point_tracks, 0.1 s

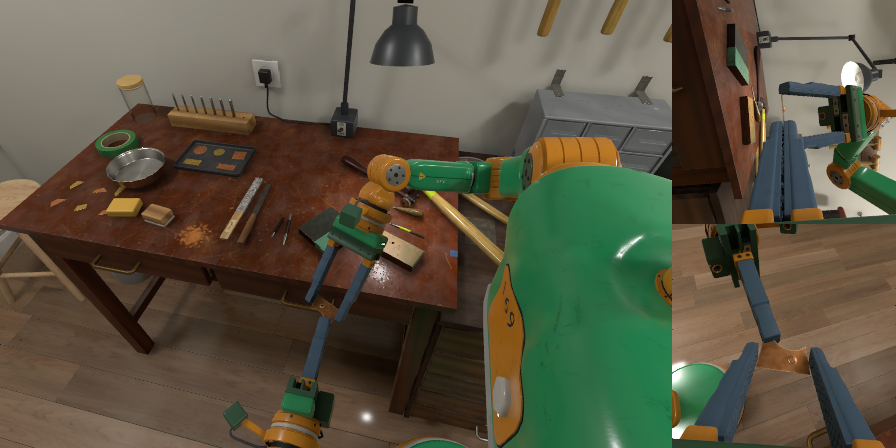R -15 128 594, -41 90 13, -80 -43 42, 48. L -19 160 578, 22 -70 68, -1 -69 -72, 0. Camera 644, -2 -69 -73
0: (357.5, 235.5, 0.579)
1: (343.2, 314.2, 0.580)
2: (309.3, 292.2, 0.608)
10: (300.5, 406.4, 0.497)
11: (322.2, 323.1, 0.571)
12: (322.7, 329.5, 0.585)

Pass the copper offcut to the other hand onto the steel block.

0: (357.3, 235.2, 0.579)
1: (342.5, 313.6, 0.580)
2: (309.7, 292.3, 0.608)
10: (300.6, 406.9, 0.496)
11: (321.9, 320.0, 0.563)
12: (323.0, 332.7, 0.592)
